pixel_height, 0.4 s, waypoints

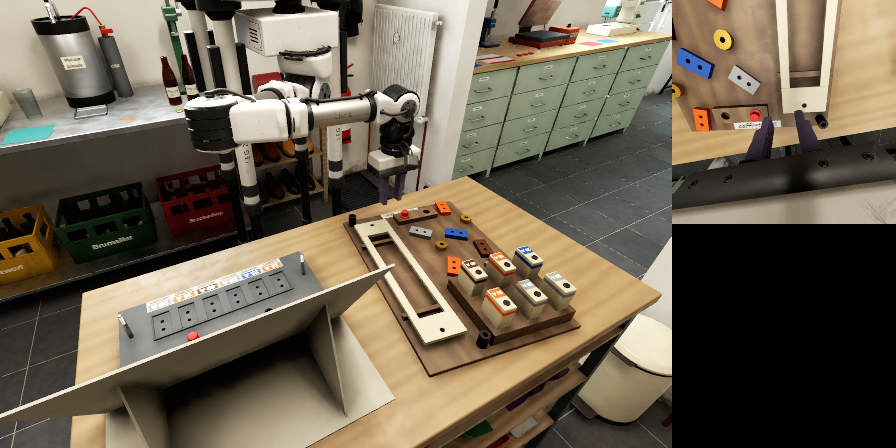R 126 465 732, 0 100 0, -89 0 -46, 30. Base. Camera 579, -1 60 80, 100 1 0

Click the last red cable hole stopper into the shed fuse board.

R405200074500500499500 B500500500
